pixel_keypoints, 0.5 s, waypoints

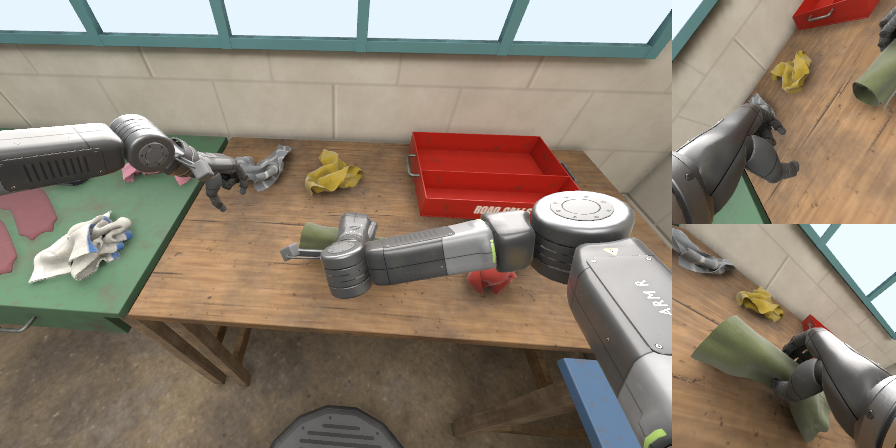R 33 39 646, 7 36 93, 17 -93 34, 33, tips 16 25 124, 21 73 125, 4 73 125, -13 73 122, -27 69 109. L -237 -60 638, 0 66 75, -51 65 -56, 31, tips 15 -15 124, 15 -79 125, 6 -43 75, -10 -40 66, -22 -39 60. Base. Head 4 46. Camera 1374, 0 -66 -75

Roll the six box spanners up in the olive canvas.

R509512484512533507514509487t501523493i499488497m500494498r500497500l500500500 L379393500387472497405449503t500500500i500500500m500500500r500500500l500500499 B500500500 E500500
